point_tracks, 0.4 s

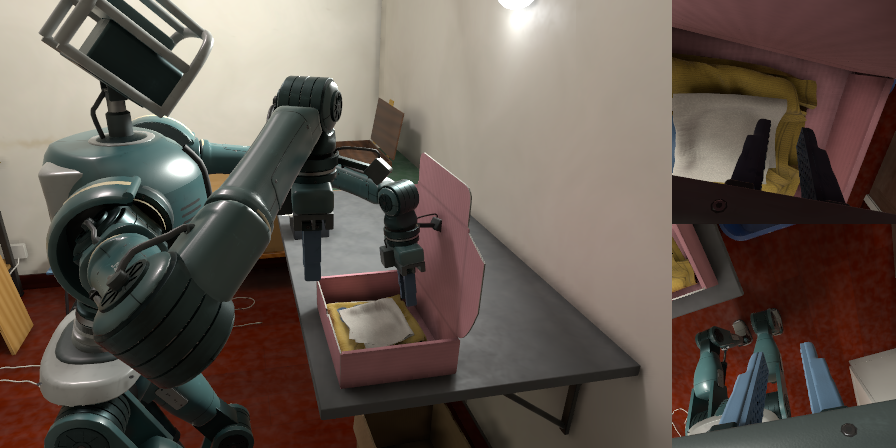R -32 53 669, -1 92 40, 11 39 -91, 30. L 146 146 1028, 14 94 32, 18 30 -94, 24. Base. Camera 666, 0 -92 -40
0: (309.4, 176.2, 0.622)
1: (309.5, 254.8, 0.692)
2: (311.9, 272.3, 0.647)
10: (401.8, 240.2, 0.989)
11: (410.9, 299.9, 1.007)
12: (403.9, 290.5, 1.049)
base: (0.000, 0.000, 0.000)

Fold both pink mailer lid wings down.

0: (309.4, 176.2, 0.622)
1: (309.5, 254.7, 0.692)
2: (311.9, 272.3, 0.647)
10: (393.6, 213.8, 1.014)
11: (398.2, 273.0, 1.035)
12: (390.9, 262.7, 1.081)
